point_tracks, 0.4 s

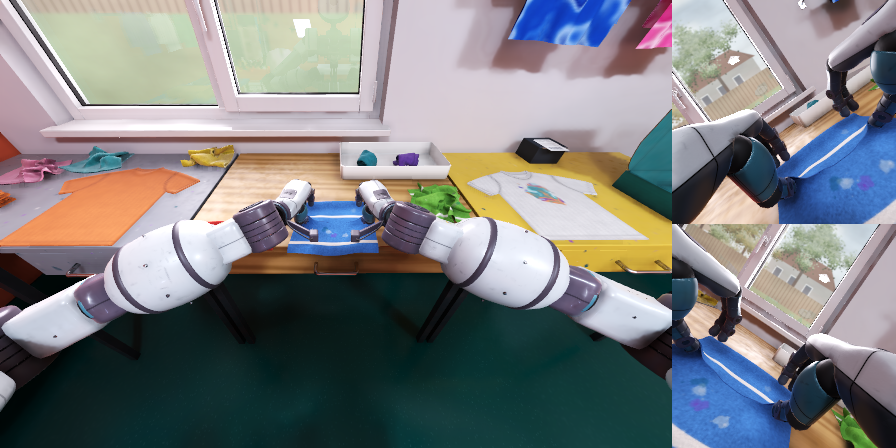R 83 -41 675, -9 28 96, -13 -96 26, 29, tips 22 33 154, 30 84 155, 6 82 155. L -89 -43 676, 8 28 96, -15 95 -27, 29, tips 21 -33 153, 30 -83 155, 6 -81 154. Base. Head 0 42. Camera 1221, 0 -74 -67
0: (372.6, 193.2, 0.560)
1: (363.9, 217.0, 0.668)
2: (361.2, 201.6, 0.681)
3: (0.022, 0.033, 0.154)
4: (0.030, 0.084, 0.155)
5: (0.006, 0.082, 0.155)
10: (295.6, 192.6, 0.561)
11: (303.9, 216.6, 0.669)
12: (306.8, 201.4, 0.682)
13: (0.021, -0.033, 0.153)
14: (0.030, -0.083, 0.155)
15: (0.006, -0.081, 0.154)
base: (0.000, 0.000, 0.000)
head: (0.001, 0.732)

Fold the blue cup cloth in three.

0: (373.9, 194.6, 0.542)
1: (364.9, 218.9, 0.651)
2: (361.9, 201.3, 0.664)
3: (0.022, 0.031, 0.154)
4: (0.030, 0.087, 0.155)
5: (0.006, 0.085, 0.154)
10: (294.4, 194.0, 0.543)
11: (303.1, 218.5, 0.652)
12: (306.4, 200.9, 0.665)
13: (0.021, -0.031, 0.153)
14: (0.030, -0.086, 0.155)
15: (0.006, -0.085, 0.154)
